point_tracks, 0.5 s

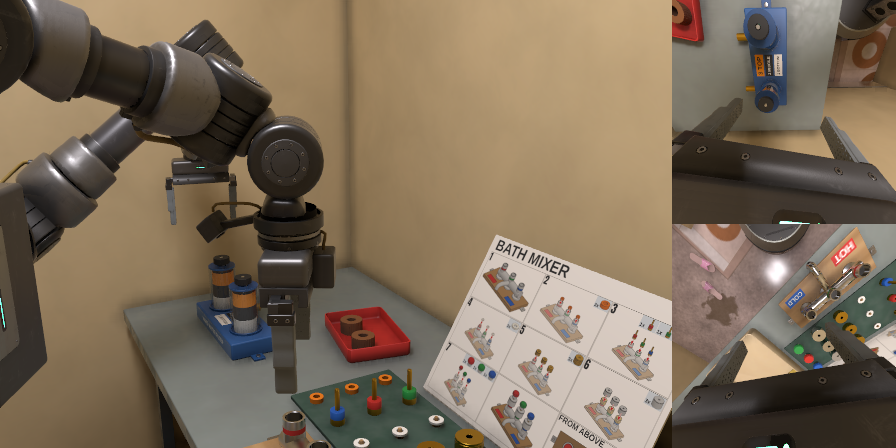R -44 135 727, 2 96 27, 7 -27 96, 110. L -273 -16 1431, 1 96 27, -98 7 -21, 110. Base. Camera 623, -2 -96 -27
0: (288.7, 242.2, 0.695)
1: (284.4, 382.1, 0.665)
2: (300.5, 325.7, 0.790)
10: (198.5, 157.7, 1.399)
11: (170.3, 217.4, 1.418)
12: (234.1, 212.9, 1.445)
base: (0.000, 0.000, 0.000)

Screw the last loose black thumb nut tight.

done
